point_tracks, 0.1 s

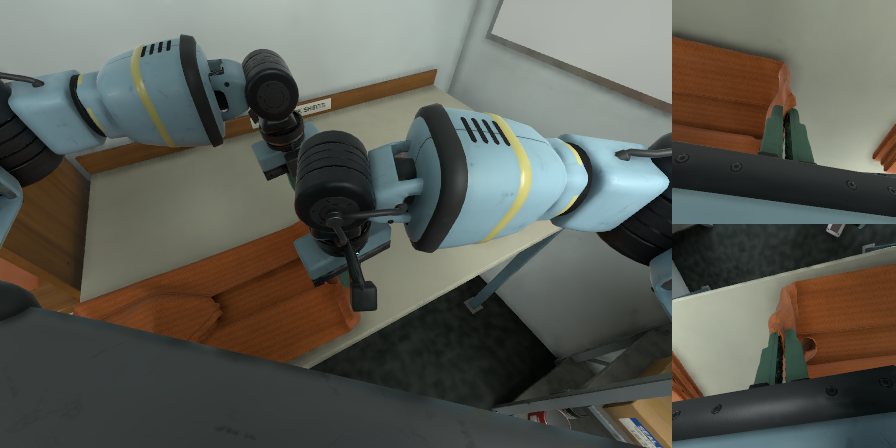R 20 81 415, 11 57 81, -88 43 -19, 5. L -69 -69 533, 11 58 81, 89 -43 18, 5. Base. Head 12 52. Camera 1350, 0 -62 -78
0: (341.1, 233.5, 0.318)
1: (355.0, 271.6, 0.417)
2: (340.8, 279.2, 0.413)
10: (285.0, 138.3, 0.436)
11: (306.3, 185.8, 0.535)
12: (294.9, 190.8, 0.531)
base: (0.000, 0.000, 0.000)
head: (0.202, 0.902)

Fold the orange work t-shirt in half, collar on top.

0: (322.4, 230.5, 0.296)
1: (344.3, 270.3, 0.396)
2: (328.2, 279.0, 0.392)
10: (268.5, 131.5, 0.415)
11: (295.9, 181.5, 0.514)
12: (283.2, 187.3, 0.510)
head: (0.203, 0.902)
